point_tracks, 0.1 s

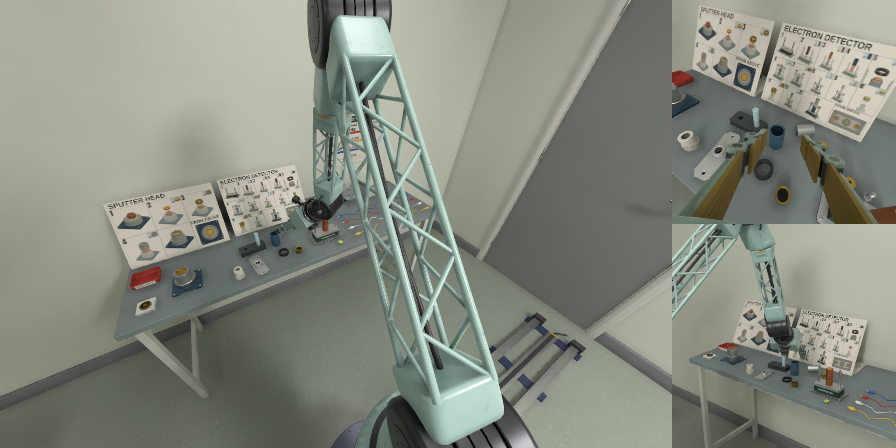R -230 8 1028, -59 23 77, 62 -48 62, 66. Base. Camera 776, 0 -80 -61
0: (297.0, 218.3, 0.936)
1: (277.6, 229.5, 1.002)
2: (291.8, 220.3, 1.055)
base: (0.000, 0.000, 0.000)

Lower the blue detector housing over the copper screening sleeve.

0: (291.6, 221.2, 0.956)
1: (272.2, 232.1, 1.018)
2: (285.9, 222.8, 1.073)
